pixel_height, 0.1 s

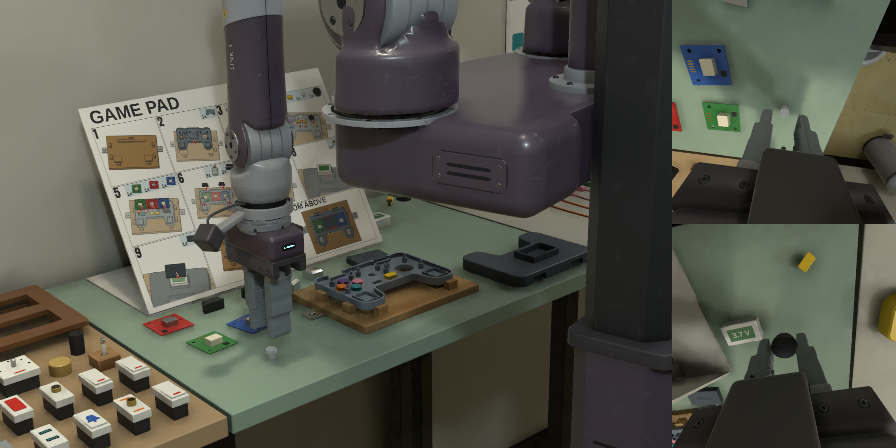R 96 486 1639, -1 100 1, 77 0 63, 30. L -98 496 1123, 0 100 0, 63 0 -78, 28. Base. Camera 546, -1 32 95, 100 4 0

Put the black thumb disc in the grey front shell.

R402183080499500500494 L269320050 B500500500
